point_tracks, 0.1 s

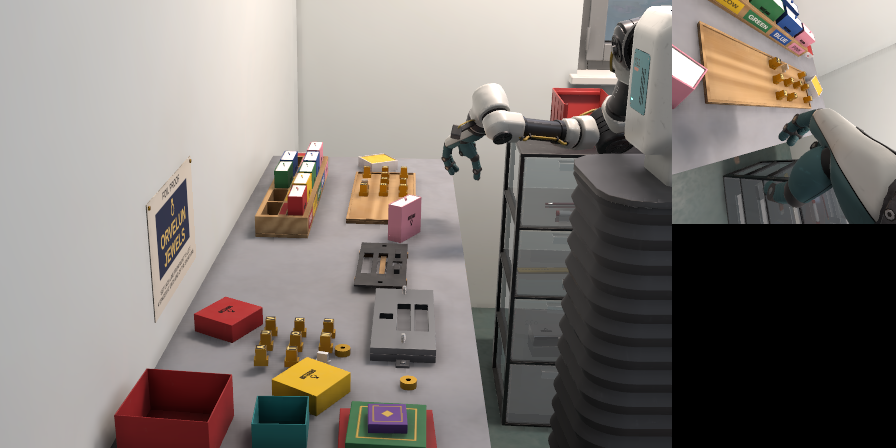R 311 -126 2158, 23 83 50, -65 -25 72, 57, tips 15 11 124, 23 83 125, 6 84 125, -10 40 66, -21 39 60. Base. Camera 738, 0 -94 -34
0: (455.5, 126.7, 2.097)
1: (475.9, 174.2, 2.130)
2: (451.9, 167.4, 2.185)
3: (0.015, 0.011, 0.124)
4: (0.023, 0.083, 0.125)
5: (0.006, 0.084, 0.125)
6: (-0.010, 0.040, 0.066)
7: (-0.021, 0.039, 0.060)
base: (0.000, 0.000, 0.000)

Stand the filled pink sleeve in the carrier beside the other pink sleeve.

0: (454.3, 127.1, 2.098)
1: (474.9, 174.5, 2.130)
2: (450.7, 167.8, 2.186)
3: (0.015, 0.010, 0.124)
6: (-0.010, 0.040, 0.065)
7: (-0.021, 0.039, 0.059)
base: (0.015, 0.000, 0.099)
